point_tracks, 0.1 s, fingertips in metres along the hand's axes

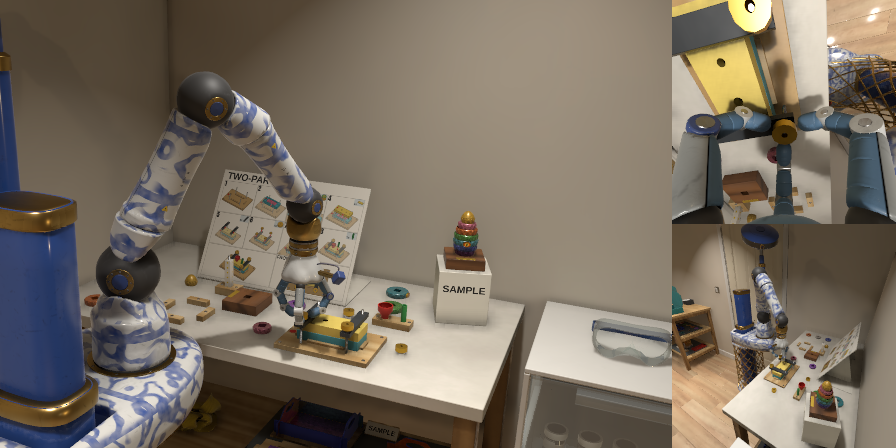R -73 200 1530, -4 96 29, -90 9 -43, 33, tips 0 -24 132, 22 12 132, -21 12 132. Base. Camera 708, 4 -96 -29
0: (302.0, 264.4, 1.496)
1: (312.0, 316.0, 1.541)
2: (289.0, 319.7, 1.519)
3 thumb: (0.000, -0.024, 0.132)
4 index: (0.022, 0.012, 0.132)
5 middle: (-0.021, 0.012, 0.132)
base: (0.000, 0.000, 0.000)

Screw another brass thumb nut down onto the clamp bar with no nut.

0: (301.6, 264.5, 1.496)
1: (309.8, 316.4, 1.539)
2: (290.4, 319.4, 1.521)
3 thumb: (0.000, -0.019, 0.132)
4 index: (0.018, 0.010, 0.132)
5 middle: (-0.017, 0.010, 0.132)
